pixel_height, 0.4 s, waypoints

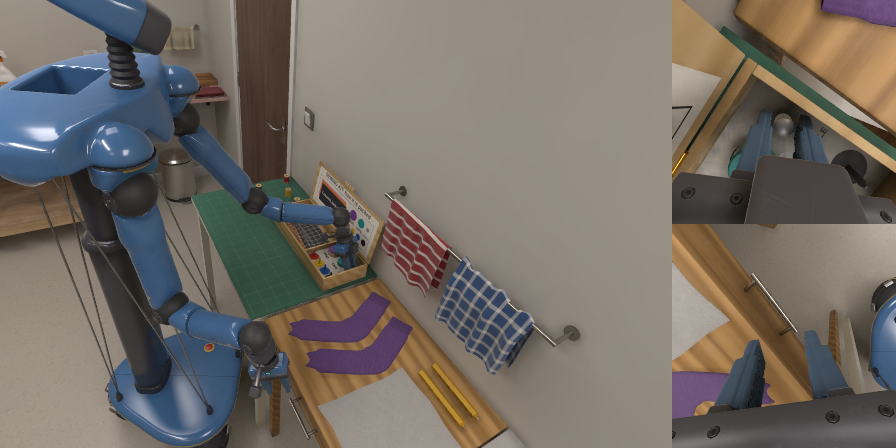R -53 1016 592, 26 97 1, -97 26 -3, 40. L 166 1068 1140, 28 94 -20, -58 0 -81, 25. Base. Camera 1108, 6 60 80, 99 -10 0

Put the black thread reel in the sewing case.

R278386093 L347256088 B500500500
